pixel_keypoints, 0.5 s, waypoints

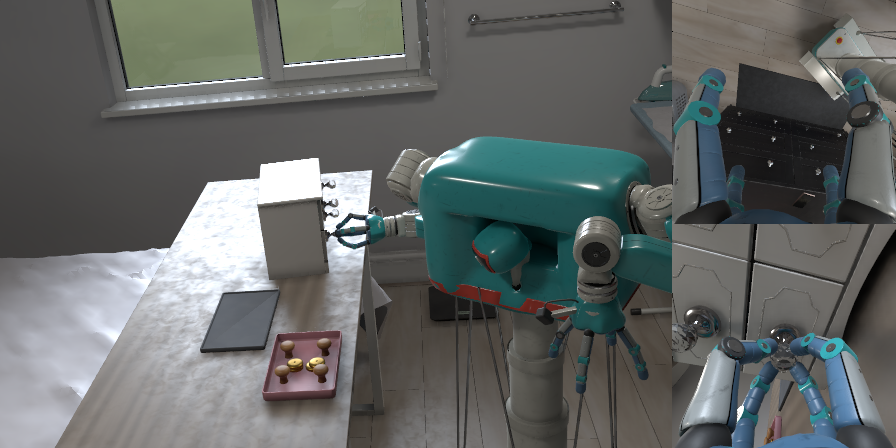R 13 26 2336, -99 12 -3, 13 98 -14, 21, tips 0 -17 122, 17 0 122, 0 17 122, -17 0 122. L 423 224 1330, 13 91 40, -81 -14 57, 126, tips 0 73 123, 73 0 123, 0 -73 123, -73 0 123. Base. Camera 1065, -11 -91 -41

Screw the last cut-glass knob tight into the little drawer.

R546504500504500494505524507t500495500i505500500m500505500r495500500 L758608500t500500500 B500500500
